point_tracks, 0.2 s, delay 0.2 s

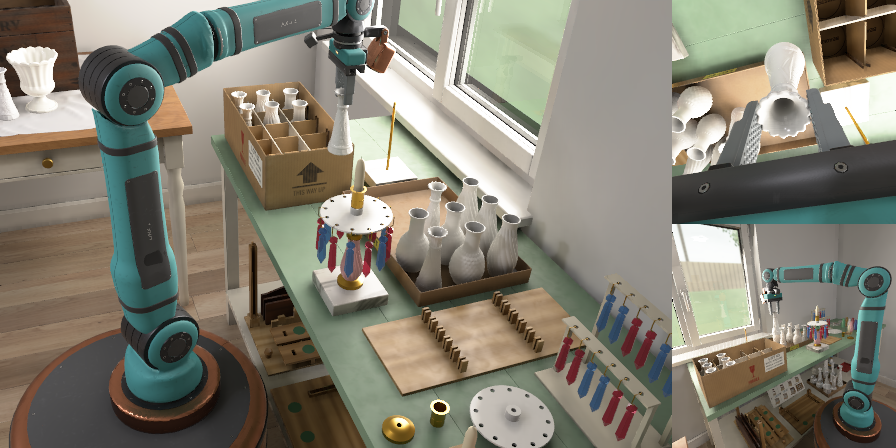R 19 -302 1611, -6 84 54, -36 -53 77, 42. Base. Camera 962, 6 -83 -55
0: (346.4, 44.5, 1.545)
1: (348.0, 99.6, 1.587)
2: (338.3, 89.6, 1.634)
base: (0.000, 0.000, 0.000)

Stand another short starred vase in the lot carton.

0: (302.9, 28.2, 1.622)
1: (304.5, 80.3, 1.668)
2: (297.8, 72.6, 1.708)
